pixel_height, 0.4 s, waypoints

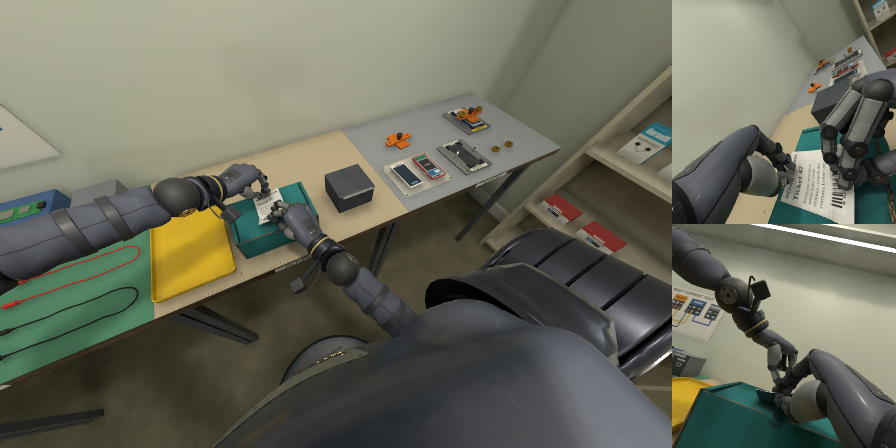R -157 462 331, -73 47 50, -19 -84 51, 0, tips 14 41 123, 23 50 125, 6 54 125, -10 43 56, -22 42 51. L -197 461 411, 18 93 32, -47 37 -80, 0, tips 15 -41 124, 23 -51 126, 7 -50 125, -10 -41 61, -21 -40 55. Base. Camera 569, 0 83 56, 100 0 0

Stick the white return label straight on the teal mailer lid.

R273217106500500500501t501511496i498493497m499496498r500499500l501500500 L266198092500500500500t501489496i499506498m499505498r500499499l500500499 B500500500
